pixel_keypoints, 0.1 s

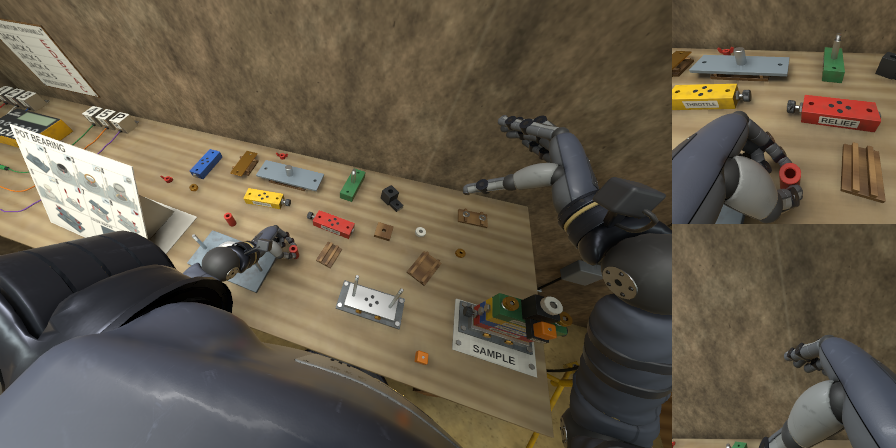R 235 -104 380, -53 -27 80, 50 -87 4, 96, tips 15 -12 123, 21 106 124, 4 106 125, -13 107 122, -28 104 102. L -124 70 711, 57 41 71, 7 84 -54, 10, tips 15 -27 124, 16 -60 126, 7 -43 71, -10 -40 63, -21 -39 57. Base. Camera 677, 0 -54 -84

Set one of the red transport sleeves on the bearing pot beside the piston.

R759405500 L423510498456539502456530494t501485496i502514495m500500498r500500498l501499498
